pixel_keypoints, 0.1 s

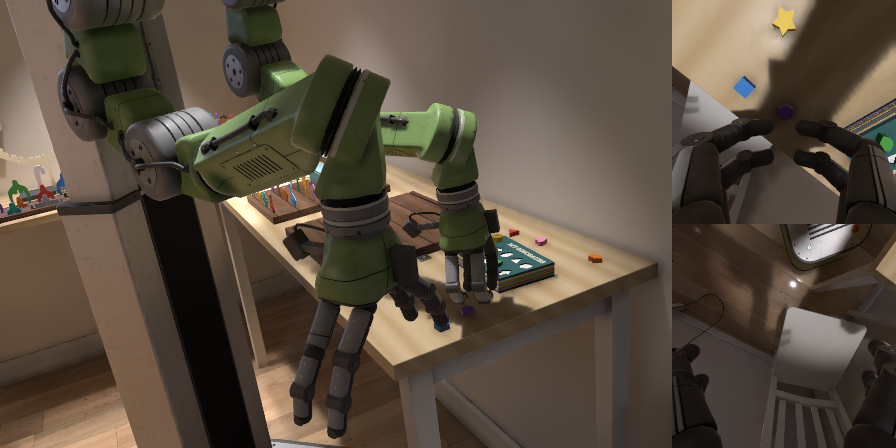R 42 141 586, 15 93 34, 58 -36 73, 126, tips 19 -94 133, 18 94 134, -18 95 134, -18 -94 134. L 215 110 911, 25 92 30, 37 -38 85, 20, tips 18 18 131, 18 -18 130, -18 -18 130, -18 18 130. Base. Camera 454, -16 -93 -34

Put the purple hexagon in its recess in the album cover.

R525548501t500500500i500500500m500499500r500500500 L627505505644603506639624502t500500500i500501500m500500500r500500500 B500500500
